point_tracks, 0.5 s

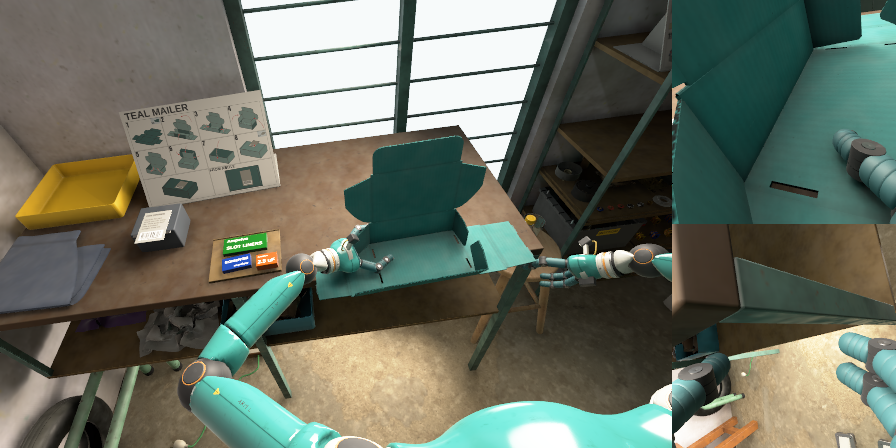R 535 131 936, -57 23 79, 78 46 43, 74, tips 0 -46 146, 12 45 146, -12 44 147. L 116 56 929, 83 -21 51, 46 77 -44, 67, tips 0 43 145, 12 -42 146, -12 -42 147. Base. Camera 1562, -7 -69 -72
0: (587.4, 266.4, 0.841)
1: (526.5, 265.0, 0.916)
2: (545.3, 279.0, 0.956)
3: (0.000, -0.046, 0.146)
4: (0.012, 0.045, 0.146)
5: (-0.012, 0.044, 0.147)
10: (341.3, 255.6, 0.867)
11: (387.4, 257.6, 0.910)
12: (370.5, 231.2, 0.948)
13: (0.000, 0.043, 0.145)
14: (0.012, -0.042, 0.146)
15: (-0.012, -0.042, 0.147)
base: (0.000, 0.000, 0.000)

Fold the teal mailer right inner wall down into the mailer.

0: (592.7, 252.0, 0.781)
1: (528.2, 249.6, 0.867)
2: (550.7, 268.3, 0.897)
3: (0.000, -0.047, 0.145)
4: (0.012, 0.045, 0.147)
5: (-0.012, 0.045, 0.147)
10: (342.4, 258.7, 0.875)
11: (387.5, 261.3, 0.921)
12: (370.5, 234.0, 0.958)
13: (0.000, 0.047, 0.145)
14: (0.012, -0.035, 0.146)
15: (-0.012, -0.041, 0.147)
